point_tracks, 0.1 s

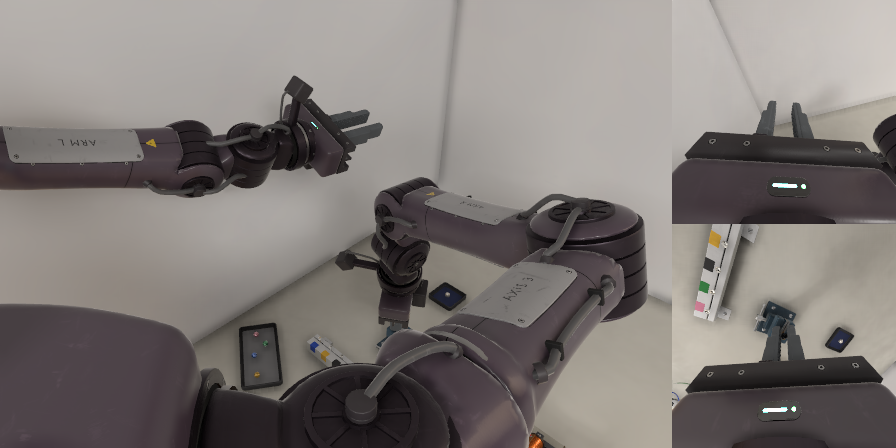R 106 167 950, 6 65 76, 22 -75 62, 9. L 47 -151 826, 77 -30 56, 58 69 -43, 22. Camera 763, -2 -81 -59
0: (398.0, 279.9, 0.858)
1: (395.0, 326.4, 0.941)
2: (397.5, 312.1, 0.959)
10: (301.8, 140.2, 0.759)
11: (374.8, 131.8, 0.817)
12: (357.9, 114.6, 0.835)

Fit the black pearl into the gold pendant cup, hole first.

0: (398.0, 280.3, 0.859)
1: (394.3, 329.6, 0.938)
2: (397.7, 309.8, 0.963)
10: (302.0, 140.0, 0.760)
11: (374.9, 131.6, 0.818)
12: (358.0, 114.5, 0.836)
